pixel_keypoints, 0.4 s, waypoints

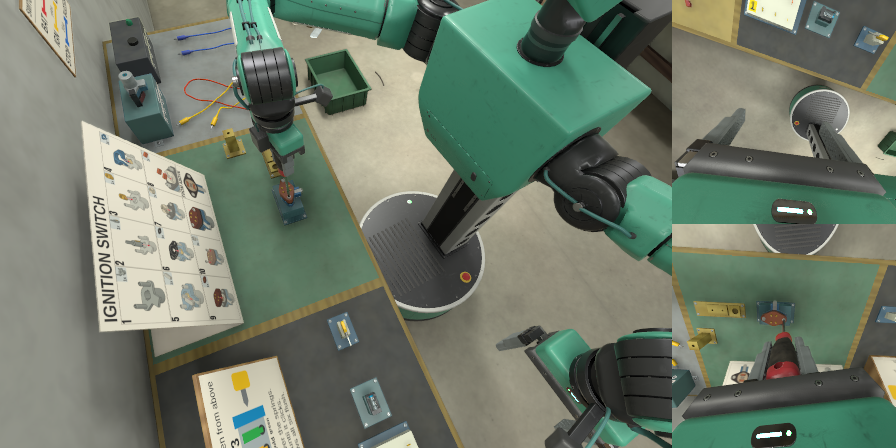R -108 -125 673, -3 44 90, 57 74 -35, 32. L 281 226 467, -3 44 90, -49 -79 37, 110. Base. Camera 765, 3 -44 -90

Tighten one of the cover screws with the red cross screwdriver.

R439345502449401497444416507 L759736500665673500730806500 B500500500
